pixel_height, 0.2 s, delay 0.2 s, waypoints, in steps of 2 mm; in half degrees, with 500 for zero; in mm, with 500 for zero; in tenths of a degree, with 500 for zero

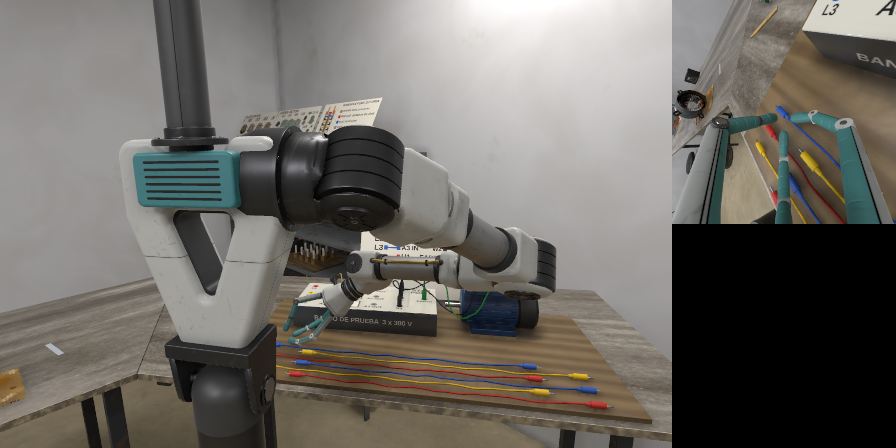R -134 507 983, -76 63 17, 62 78 -13, 24, tips 0 -18 200, 16 9 199, -16 9 199. Base. Camera 1461, -1 21 98, 100 3 0

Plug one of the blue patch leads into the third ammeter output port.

R286335472500500500483t500510497i490494496m511494496 B500499500
